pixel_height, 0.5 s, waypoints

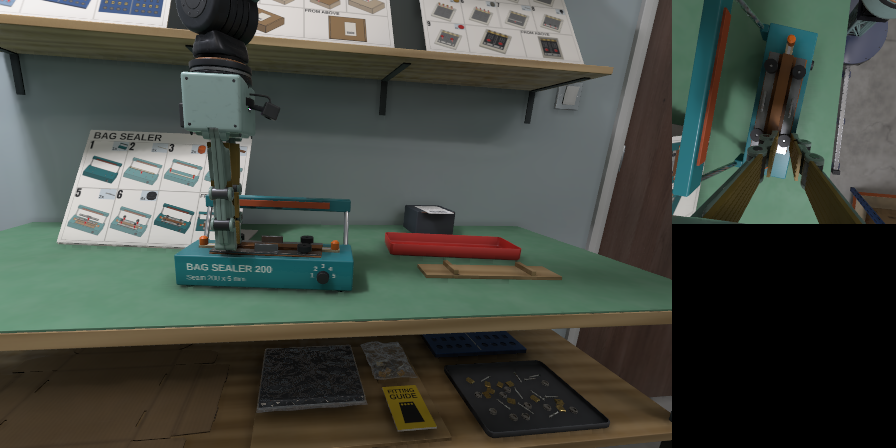R -178 144 517, 0 100 0, 8 0 -100, 22. Base. Camera 237, 1 23 97, 100 -4 0

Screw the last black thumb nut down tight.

R227232093500494500515 B500500500
